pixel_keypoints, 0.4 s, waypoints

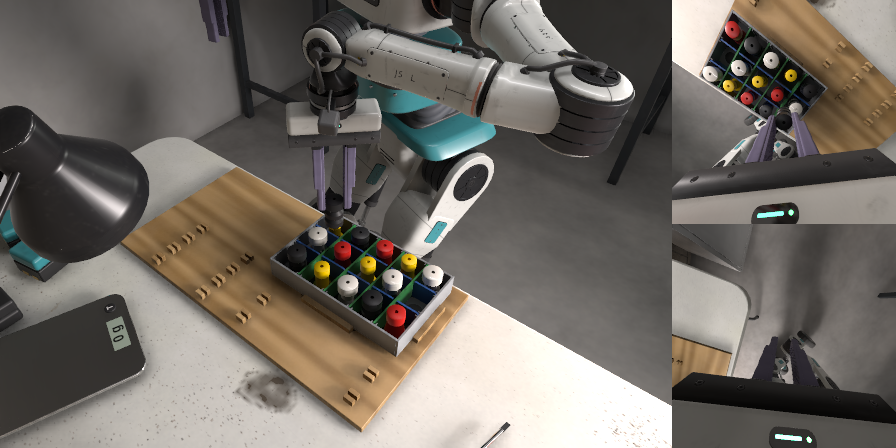R -261 -422 1126, 1 73 68, 46 -61 64, 24. L -3 -39 814, 1 73 69, -100 7 -6, 30. Base. Camera 669, -1 -73 -68

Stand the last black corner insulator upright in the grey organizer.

R372136500376220500388209500 L585449380570546394584545392 B500500500
